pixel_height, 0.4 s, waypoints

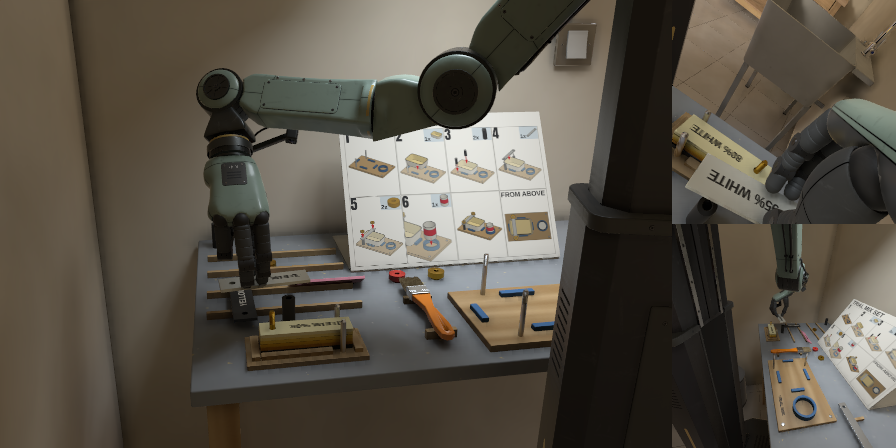R -116 366 830, 3 100 0, 18 0 -98, 16, tips 18 38 148, 30 70 150, 8 76 149, -13 51 67. Base. Camera 472, 0 33 94, 100 -1 0

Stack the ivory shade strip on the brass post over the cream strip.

R277281101499506500485t502510497i500496499m500496498r500500500 B500500500
